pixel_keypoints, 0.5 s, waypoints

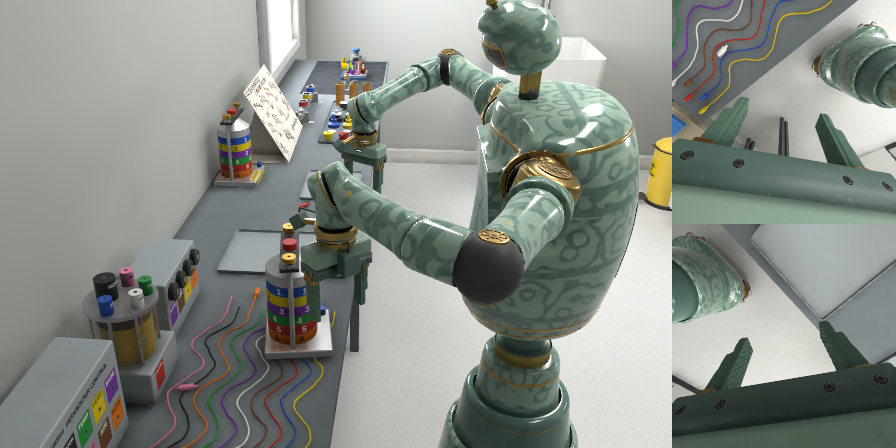R 72 -99 1779, 0 90 44, -80 -26 54, 80. L 3 136 1139, 2 90 44, 83 -26 50, 80. Base. Camera 920, -1 -89 -45

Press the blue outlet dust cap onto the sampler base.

done
